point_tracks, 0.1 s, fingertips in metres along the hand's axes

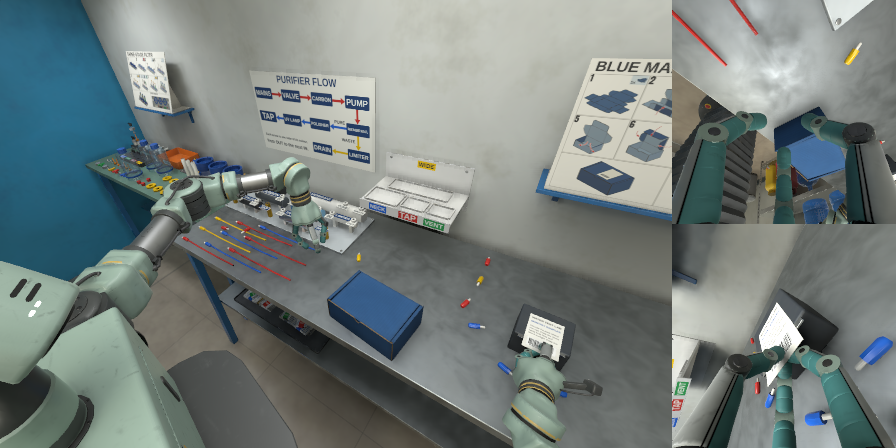R 486 304 718, 59 -21 78, -13 93 35, 0, tips 0 -8 147, 6 5 146, -7 5 147. L -66 64 956, 23 86 46, 67 -48 56, 46, tips 0 31 146, 27 -15 146, -27 -15 146. Base. Camera 784, -8 -80 -59
0: (536.5, 382.2, 0.624)
1: (541.8, 347.7, 0.714)
2: (538.6, 354.4, 0.721)
3 thumb: (0.000, -0.008, 0.147)
4 index: (0.006, 0.005, 0.146)
5 middle: (-0.007, 0.005, 0.147)
10: (303.8, 210.0, 0.901)
11: (321.5, 238.1, 0.974)
12: (306.7, 248.9, 0.937)
13 thumb: (0.000, 0.031, 0.146)
14 index: (0.027, -0.015, 0.146)
15 middle: (-0.027, -0.015, 0.146)
base: (0.000, 0.000, 0.000)

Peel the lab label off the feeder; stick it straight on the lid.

0: (536.5, 382.4, 0.624)
1: (541.7, 348.0, 0.714)
2: (538.6, 354.6, 0.721)
3 thumb: (0.000, 0.003, 0.142)
4 index: (-0.005, -0.003, 0.140)
5 middle: (0.003, -0.002, 0.140)
10: (303.8, 210.1, 0.900)
11: (321.6, 238.1, 0.974)
12: (306.6, 249.0, 0.937)
15 middle: (-0.027, -0.016, 0.146)
